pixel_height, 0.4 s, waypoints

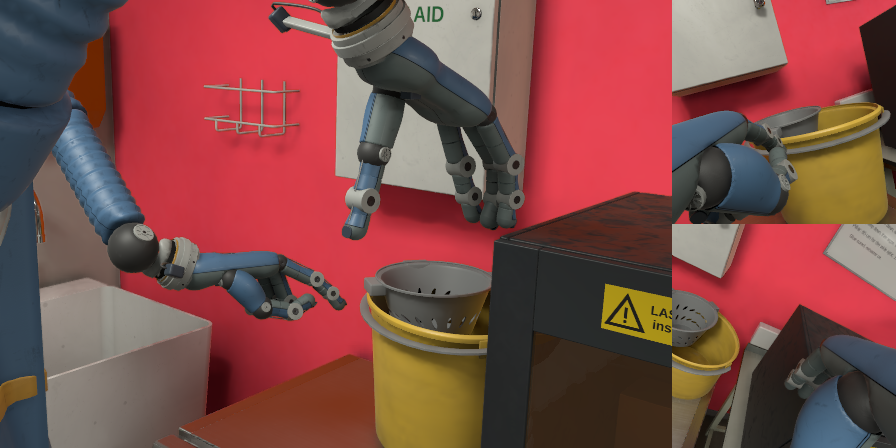R 107 206 954, 0 100 0, 86 0 51, 154, tips 26 -17 196, 37 167 199, 7 168 200, -22 168 194. L -70 511 1342, 52 86 1, -69 42 -58, 0, tips 56 -123 151, 50 -176 193, 10 -65 103, -18 -60 94. Camera 736, 0 22 97, 100 -2 0

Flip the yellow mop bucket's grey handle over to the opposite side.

R420213530500500500500 L299364174499499492500t500500500i500500500m500500500r500500500
